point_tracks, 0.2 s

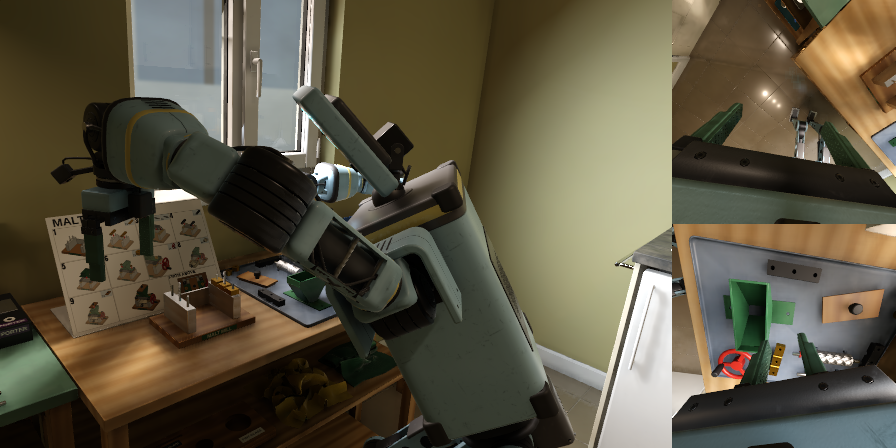R -113 84 1453, -7 96 27, -92 -17 36, 38. L -337 57 764, -7 96 28, 23 -25 94, 110. Base. Camera 627, 7 -96 -28
0: (299.6, 212.3, 1.421)
1: (306.2, 252.6, 1.442)
2: (289.1, 249.0, 1.463)
10: (118.8, 184.7, 0.731)
11: (147.2, 246.6, 0.826)
12: (94.3, 273.3, 0.703)
base: (0.000, 0.000, 0.000)

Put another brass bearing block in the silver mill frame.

0: (308.2, 213.4, 1.446)
1: (313.8, 253.4, 1.464)
2: (298.4, 249.0, 1.493)
10: (118.7, 184.8, 0.731)
11: (147.2, 246.6, 0.826)
12: (94.2, 273.3, 0.703)
